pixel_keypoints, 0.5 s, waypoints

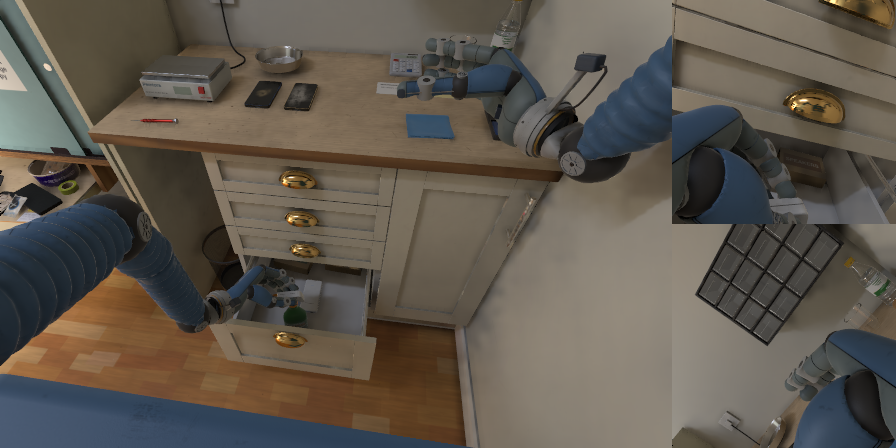R 162 -286 638, -91 -27 32, 41 -67 62, 154, tips 26 -17 196, 37 167 199, 7 168 200, -22 168 194. L -147 231 1103, 75 42 52, 8 72 -69, 18, tips 29 -60 199, 38 -104 198, 7 -103 196, -22 -116 194. Head 8 46. Camera 1180, 0 -69 -72

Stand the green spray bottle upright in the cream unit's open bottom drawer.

R654280501573297501597242501 L422591505453613511453604502t500486496i500507499m500506498r500500500
